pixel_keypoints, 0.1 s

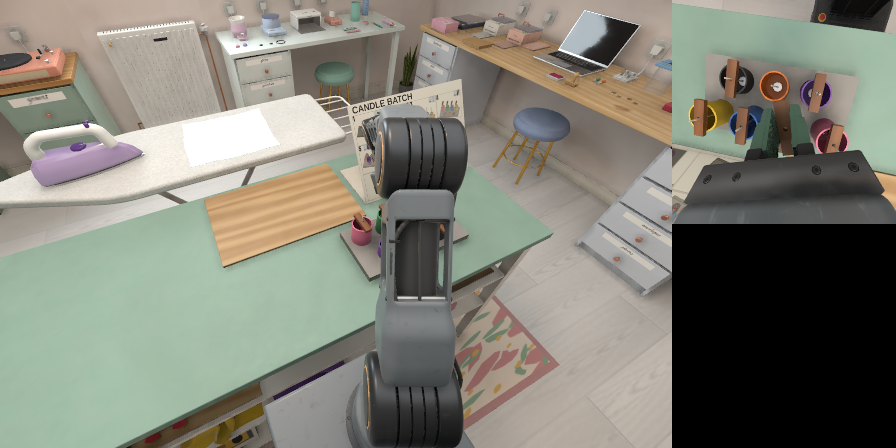R 164 -53 767, 34 84 43, -70 53 -47, 17. Base. Head -26 48. Camera 687, 0 -67 -74

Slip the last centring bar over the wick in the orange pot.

R572409498584475484575481494 B500500500
